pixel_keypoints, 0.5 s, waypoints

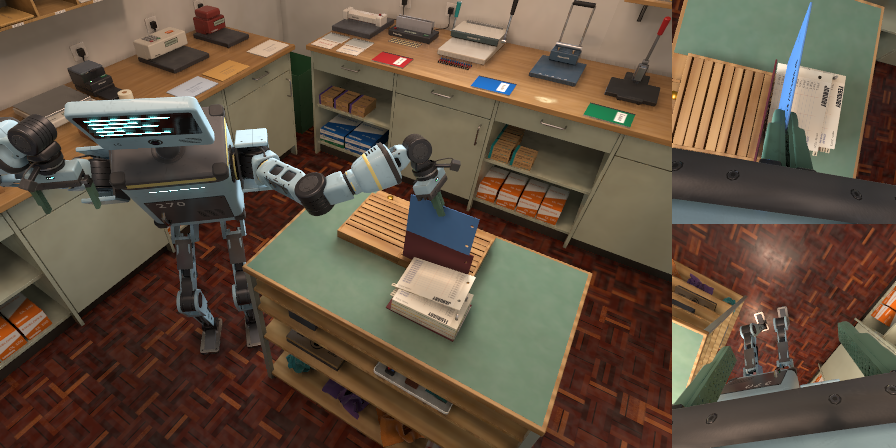R -670 -47 1113, 0 72 69, -99 11 -11, 110. L 308 -37 1279, 42 81 40, -54 58 -61, 1. Base. Camera 1166, 0 -72 -69

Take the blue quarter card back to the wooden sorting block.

R216414500 L600415526611468528613465523 B500500500
